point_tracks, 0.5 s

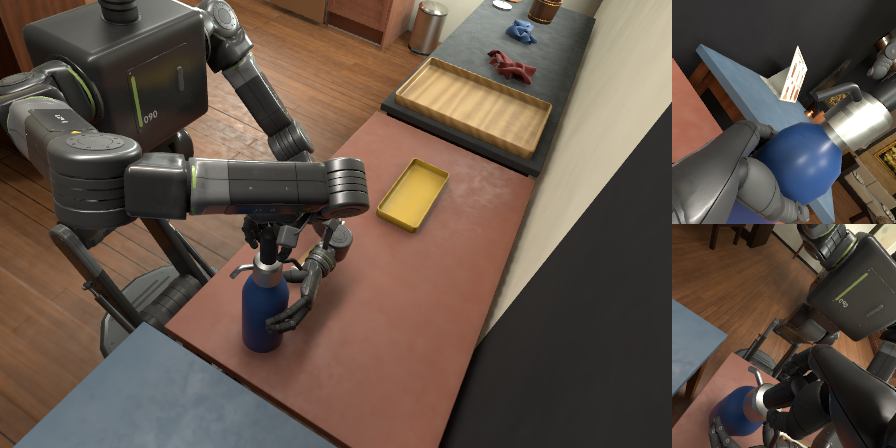R -117 41 783, -16 67 72, -84 -47 25, 37, tips 15 20 125, 21 73 126, 4 72 125, -13 69 121, -28 71 109. L -142 155 906, -93 23 -30, -37 -72 59, 85, tips 15 2 125, 21 -97 125, 3 -98 125, -12 -98 122, -28 -95 107. Base. Camera 918, 15 -67 -72
0: (271.3, 197.4, 0.696)
1: (281.0, 254.9, 0.775)
2: (254.3, 238.8, 0.790)
3: (0.015, 0.020, 0.125)
4: (0.021, 0.073, 0.126)
5: (0.004, 0.072, 0.125)
6: (-0.013, 0.069, 0.121)
7: (-0.028, 0.071, 0.109)
10: (320.1, 284.0, 0.941)
11: (257.2, 279.5, 0.937)
12: (271.5, 322.3, 0.875)
13: (0.015, 0.002, 0.125)
14: (0.021, -0.097, 0.125)
15: (0.003, -0.098, 0.125)
16: (-0.012, -0.098, 0.122)
17: (-0.028, -0.095, 0.107)
base: (0.000, 0.000, 0.000)

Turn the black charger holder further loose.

0: (270.2, 197.2, 0.695)
1: (265.1, 261.9, 0.760)
2: (269.0, 232.3, 0.805)
3: (0.016, 0.016, 0.124)
4: (0.021, 0.078, 0.126)
5: (0.004, 0.077, 0.125)
6: (-0.013, 0.077, 0.121)
7: (-0.027, 0.080, 0.109)
10: (320.1, 284.2, 0.941)
11: (258.1, 282.5, 0.932)
12: (270.3, 319.1, 0.879)
13: (0.016, -0.043, 0.121)
14: (0.020, -0.074, 0.127)
15: (0.004, -0.085, 0.125)
16: (-0.012, -0.091, 0.123)
17: (-0.028, -0.092, 0.108)
